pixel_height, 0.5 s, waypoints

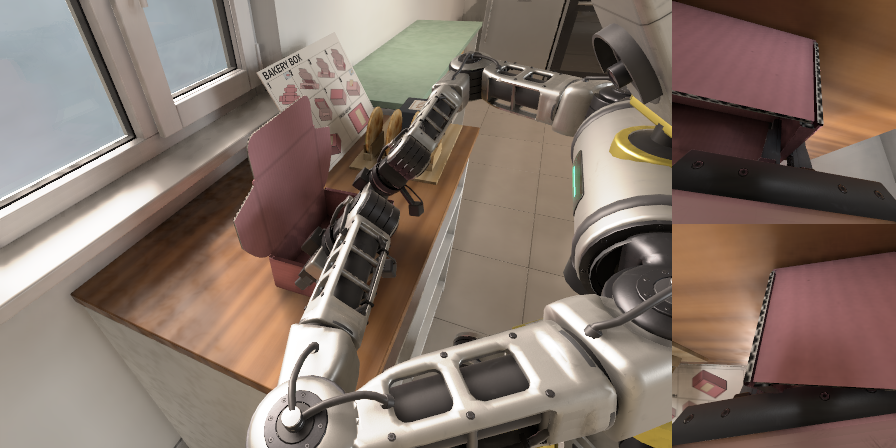R 14 496 670, -47 79 38, -38 21 -90, 36. L -80 482 450, -54 81 23, -40 0 -92, 9. Base. Camera 525, -3 63 78, 100 5 0

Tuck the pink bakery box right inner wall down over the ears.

R352205040495501503499 L302279043500500500491 B500500500
